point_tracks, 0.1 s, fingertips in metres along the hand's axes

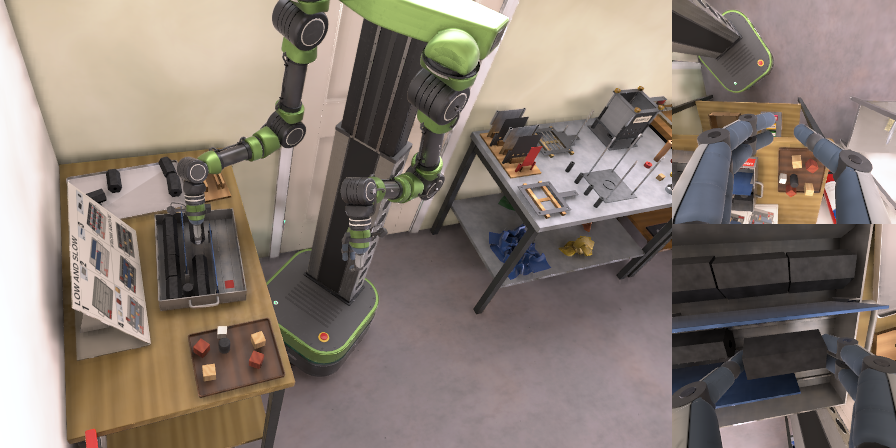R -457 17 1741, -19 53 82, -22 -84 49, 74, tips 0 -45 145, 12 46 146, -12 46 147. L 44 108 1534, -16 64 75, 26 76 -59, 21, tips 0 20 146, 12 -18 146, -12 -19 147. Base. Camera 1484, 16 -64 -76
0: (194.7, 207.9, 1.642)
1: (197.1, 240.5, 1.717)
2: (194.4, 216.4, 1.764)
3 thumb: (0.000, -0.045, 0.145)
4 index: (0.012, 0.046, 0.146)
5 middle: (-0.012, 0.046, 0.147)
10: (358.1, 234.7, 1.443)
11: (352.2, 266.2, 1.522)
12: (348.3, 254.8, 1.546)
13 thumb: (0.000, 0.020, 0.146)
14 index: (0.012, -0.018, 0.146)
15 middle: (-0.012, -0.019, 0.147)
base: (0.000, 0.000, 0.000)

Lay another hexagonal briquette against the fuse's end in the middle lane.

0: (194.5, 210.3, 1.651)
1: (196.8, 240.6, 1.730)
2: (194.5, 220.4, 1.769)
3 thumb: (0.000, -0.023, 0.142)
4 index: (0.012, 0.028, 0.145)
5 middle: (-0.012, 0.028, 0.145)
10: (358.1, 234.9, 1.443)
11: (352.2, 266.3, 1.522)
12: (348.3, 255.0, 1.546)
14 index: (0.012, -0.019, 0.146)
